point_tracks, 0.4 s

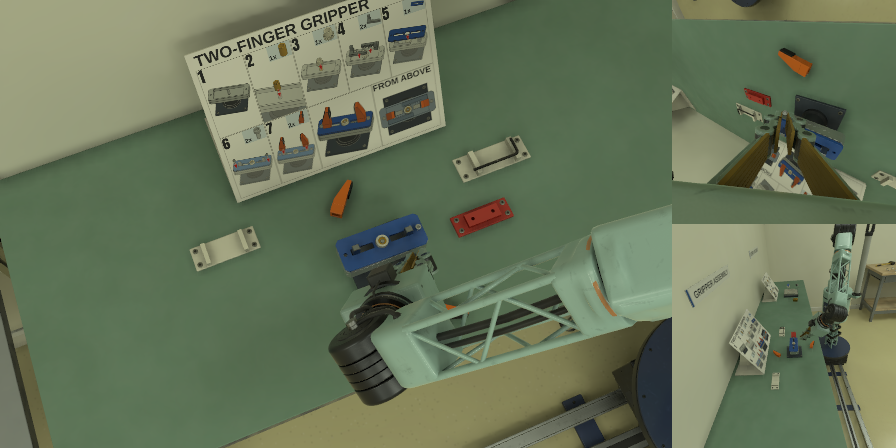R 132 64 1195, 25 -28 93, -87 36 35, 8. Base. Camera 1244, -1 -37 -93
0: (404.4, 289.8, 1.084)
1: (424.8, 259.8, 1.190)
2: (409.0, 265.8, 1.200)
base: (0.000, 0.000, 0.000)

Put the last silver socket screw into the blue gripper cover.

0: (390.5, 277.2, 1.069)
1: (407.1, 254.1, 1.180)
2: (397.7, 261.6, 1.186)
